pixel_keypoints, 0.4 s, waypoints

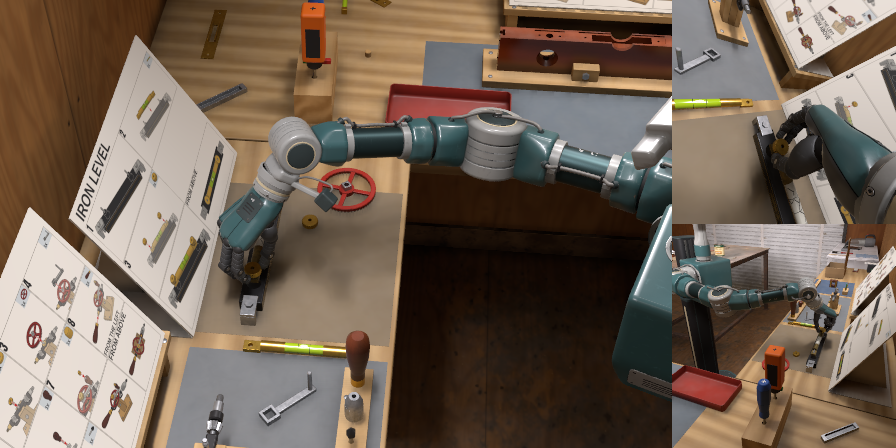R -133 70 1792, 1 68 74, -78 47 -42, 23, tips 16 28 124, 24 66 125, 6 66 125, -10 40 61, -21 40 56. Base. Camera 1426, -1 -68 -74

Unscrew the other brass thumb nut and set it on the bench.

R412486500432562495402564505t500499500i500503500m500503500r500500500l500500500 B500500500
